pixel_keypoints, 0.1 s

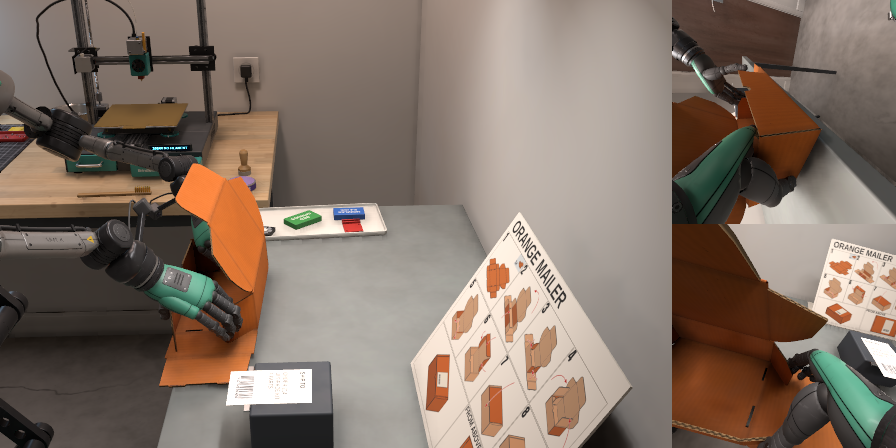R -219 154 1254, 6 67 74, 99 5 -13, 96, tips 15 -17 120, 21 103 125, 4 102 126, -12 97 121, -28 97 105. L -192 75 1493, 69 64 34, 4 -51 86, 5, tips 15 -32 124, 20 -52 124, 4 -50 125, -12 -52 121, -27 -51 109. Base. Camera 1571, -1 -91 -41

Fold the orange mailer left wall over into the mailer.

R352570500333634500401641500t500501500i500498501m500499500r500501500 L354501503404550499402557502t499490497i500503499m501508496r500501499l500500500 B500500500
